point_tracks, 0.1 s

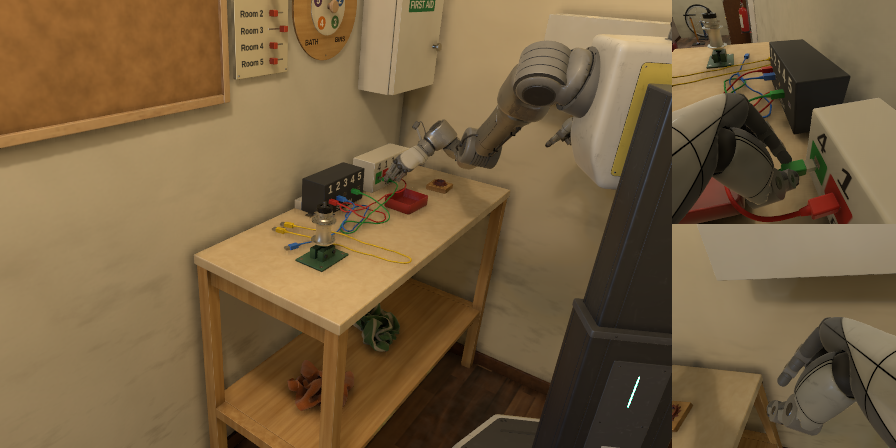R 654 -248 1587, -53 49 70, 65 -29 70, 9, tips 16 32 134, 17 69 136, 6 47 80, -11 43 72. L 183 -159 1815, -50 60 63, 56 -33 76, 1, tips 17 -39 133, 17 -63 134, 7 -49 67, -11 -47 60. Base. Camera 1511, 5 -90 -43
0: (585.4, 115.9, 1.503)
1: (549.4, 141.8, 1.576)
2: (553.0, 139.9, 1.597)
3: (0.016, 0.032, 0.134)
4: (0.017, 0.069, 0.136)
5: (0.006, 0.047, 0.080)
6: (-0.011, 0.043, 0.072)
10: (408.2, 153.4, 1.740)
11: (389.3, 176.2, 1.823)
12: (386.4, 177.8, 1.807)
13: (0.017, -0.039, 0.133)
14: (0.017, -0.063, 0.134)
15: (0.007, -0.049, 0.067)
16: (-0.011, -0.047, 0.060)
base: (0.000, 0.000, 0.000)

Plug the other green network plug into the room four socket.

0: (585.4, 115.9, 1.503)
1: (549.5, 141.7, 1.576)
2: (553.0, 140.0, 1.597)
4: (0.016, 0.068, 0.135)
5: (0.006, 0.047, 0.081)
6: (-0.011, 0.043, 0.071)
10: (406.5, 153.0, 1.742)
11: (387.7, 175.8, 1.825)
12: (384.9, 177.4, 1.810)
13: (0.020, -0.072, 0.115)
14: (0.024, -0.030, 0.115)
